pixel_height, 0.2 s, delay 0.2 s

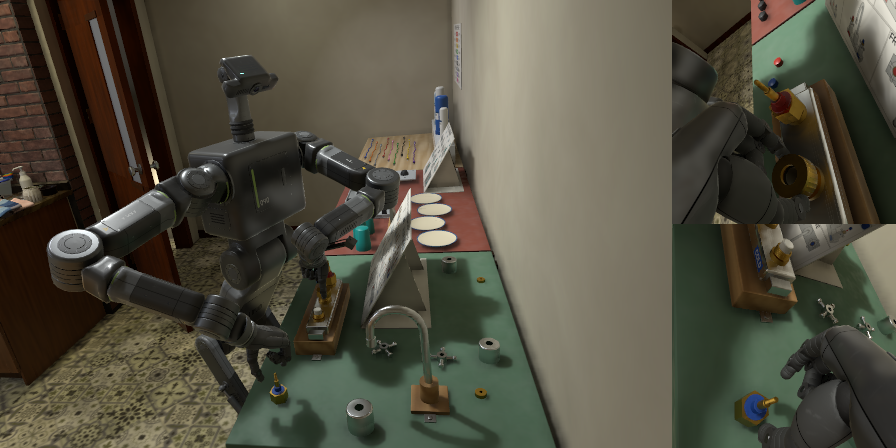R -216 661 850, 0 100 0, 72 0 70, 31, tips 15 15 124, 15 78 125, 6 43 74, -10 40 66, -21 39 60. L -107 638 1144, -1 100 0, 7 0 -100, 22, tips 16 -20 124, 16 -69 125, 6 -44 64, -10 -41 58, -22 -40 52. Base. Camera 747, -4 36 93, 99 11 0

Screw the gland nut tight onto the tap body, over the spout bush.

R271367086500500500501t500500500i499500500m500500500r500500500l500500500 L322288108499602499485t500480496i502519495m500499499r499499498l500499498 B500500500
